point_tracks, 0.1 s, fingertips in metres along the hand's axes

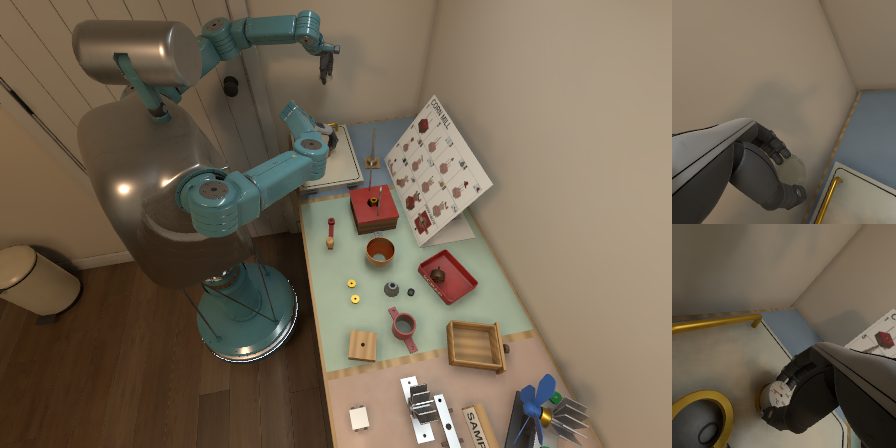R -48 -297 1239, 4 58 81, 91 -36 22, 34, tips 15 21 124, 21 71 125, 3 71 125. L -34 -521 1116, 3 58 81, -24 79 -56, 42, tips 15 -18 125, 21 -74 126, 4 -75 125. Base. Camera 1666, -4 -59 -81
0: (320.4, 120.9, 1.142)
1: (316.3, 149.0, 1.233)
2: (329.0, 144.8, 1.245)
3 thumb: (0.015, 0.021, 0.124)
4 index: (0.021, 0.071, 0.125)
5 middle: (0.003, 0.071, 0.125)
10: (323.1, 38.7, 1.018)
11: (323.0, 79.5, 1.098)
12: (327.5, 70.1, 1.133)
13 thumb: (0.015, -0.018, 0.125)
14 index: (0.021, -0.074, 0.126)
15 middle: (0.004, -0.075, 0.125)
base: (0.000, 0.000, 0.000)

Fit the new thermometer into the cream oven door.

0: (320.5, 122.3, 1.147)
1: (318.1, 149.7, 1.240)
2: (327.4, 146.5, 1.248)
3 thumb: (0.016, 0.037, 0.120)
4 index: (0.020, 0.061, 0.123)
5 middle: (0.004, 0.065, 0.123)
10: (323.1, 38.8, 1.018)
11: (323.5, 78.4, 1.102)
12: (326.9, 71.2, 1.129)
13 thumb: (0.015, -0.029, 0.122)
14 index: (0.021, -0.067, 0.124)
15 middle: (0.004, -0.071, 0.124)
